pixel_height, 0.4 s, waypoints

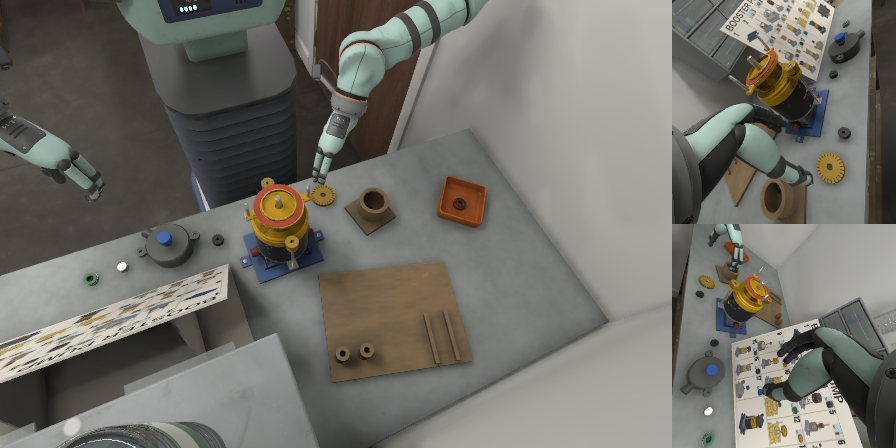R -322 468 283, -3 100 -8, 92 -1 -38, 41, tips 12 13 104, 20 66 105, 5 66 106. L 30 617 449, -5 100 2, 30 0 95, 70, tips 13 2 105, 19 -81 106, 5 -80 105. Base. Camera 760, 7 89 45, 100 -8 0

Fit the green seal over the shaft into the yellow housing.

R047221223503524499501t499500500i500500500m500500500 L323185050499468495499t501499500i500500500m500500500 B500500500
